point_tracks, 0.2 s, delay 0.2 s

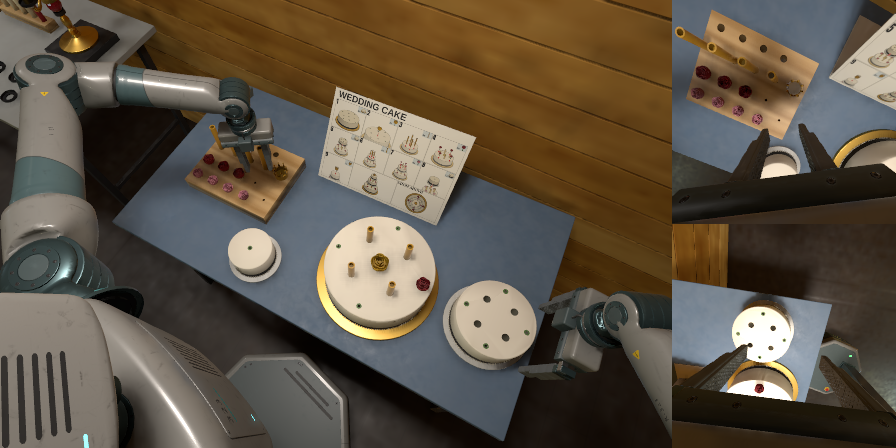R 402 229 786, -9 38 92, -48 79 -37, 128. L -217 -163 1105, 4 44 90, 100 -9 0, 52. Base. Camera 1116, -3 -44 -90
0: (575.7, 330.3, 0.675)
1: (546.9, 305.6, 0.813)
2: (525.5, 372.9, 0.758)
10: (247.5, 137.4, 0.998)
11: (270.4, 163.6, 1.105)
12: (244.9, 165.8, 1.105)
base: (0.000, 0.000, 0.000)

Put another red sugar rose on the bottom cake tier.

0: (575.6, 330.2, 0.675)
1: (546.8, 305.6, 0.813)
2: (525.5, 372.8, 0.758)
10: (221.6, 128.3, 1.062)
11: (245.5, 152.7, 1.172)
12: (221.5, 157.2, 1.167)
